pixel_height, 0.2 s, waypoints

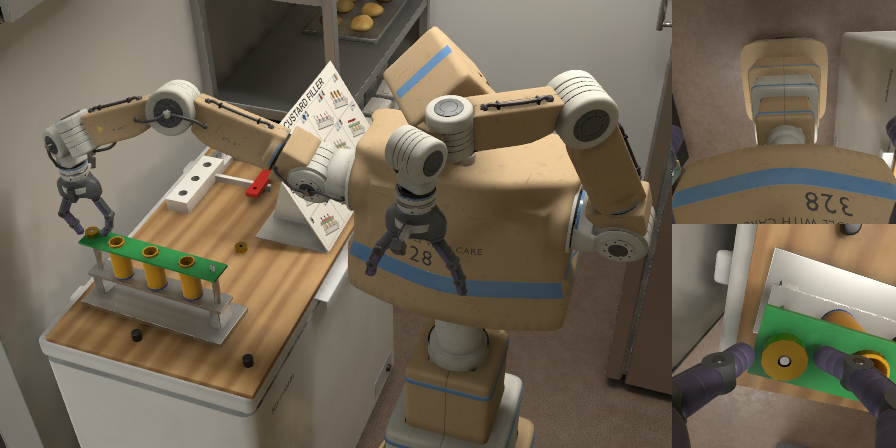R -586 1193 1502, 0 100 0, 99 0 -17, 37, tips 0 -27 146, 0 27 147. L 77 955 1048, 0 100 0, -93 0 36, 126, tips 0 75 146, 0 -74 147. Base. Camera 1390, -3 63 78, 100 5 0

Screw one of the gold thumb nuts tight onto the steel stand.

R091228196500444500501t500500500i500501500 L415277434500500500500 B500500500
